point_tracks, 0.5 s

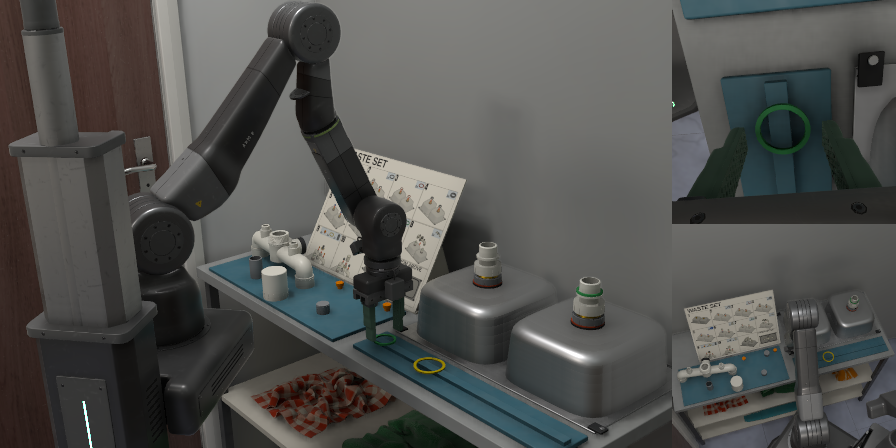R 94 203 1663, 5 94 32, 81 -23 54, 57. Base. Camera 781, -5 -94 -33
0: (381.8, 270.5, 1.624)
1: (368.1, 333.8, 1.642)
2: (398.8, 322.2, 1.684)
base: (0.000, 0.000, 0.000)

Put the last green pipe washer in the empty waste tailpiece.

0: (382.0, 276.6, 1.629)
1: (372.8, 337.9, 1.653)
2: (394.6, 329.6, 1.682)
